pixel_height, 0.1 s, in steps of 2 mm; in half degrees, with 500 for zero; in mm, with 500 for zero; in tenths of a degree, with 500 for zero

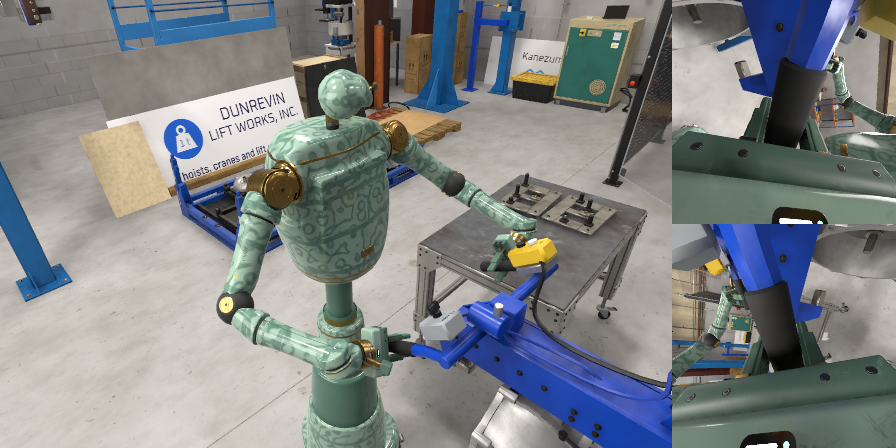R 139 832 767, 82 32 47, 2 81 -59, 33. L 452 832 1042, -63 31 -72, -56 -82 14, 34. Base. Camera 1418, -2 52 85, 100 4 0

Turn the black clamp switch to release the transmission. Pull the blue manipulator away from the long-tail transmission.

R407346294501500500468 L497274293499500500466 B500500500
